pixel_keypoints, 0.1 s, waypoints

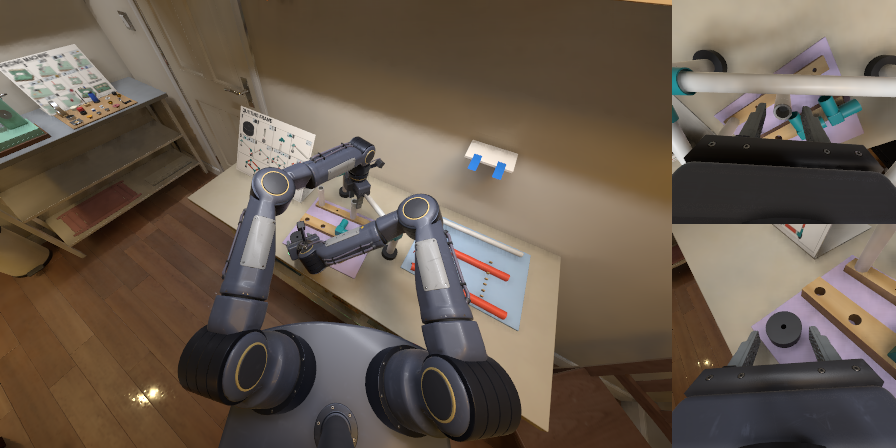R -141 61 856, -34 -18 92, 90 -36 26, 71. L 74 -92 863, -1 58 81, 39 75 -53, 50. Base. Camera 775, 0 -59 -81

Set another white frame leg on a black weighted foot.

R468532523450527520472514520 L520435526522479523514460522 B500500500
